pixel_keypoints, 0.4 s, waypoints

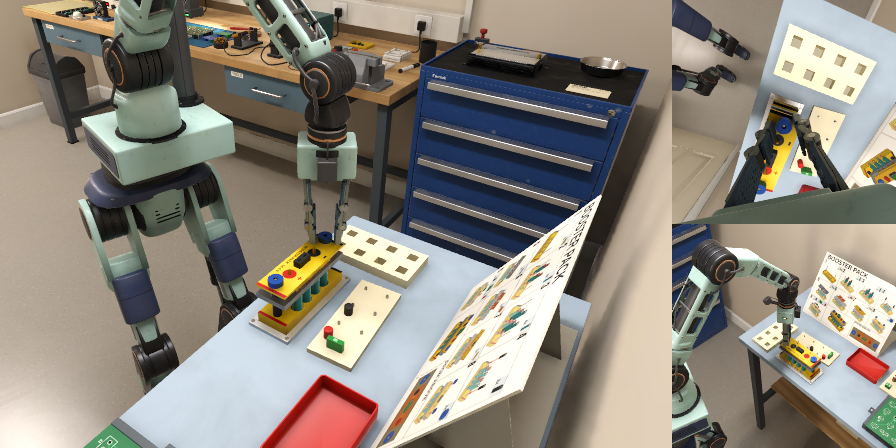R -19 13 909, -3 83 56, 100 1 4, 32. Base. Camera 1488, 3 -83 -56

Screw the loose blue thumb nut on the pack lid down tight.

R489422500479519482496499519
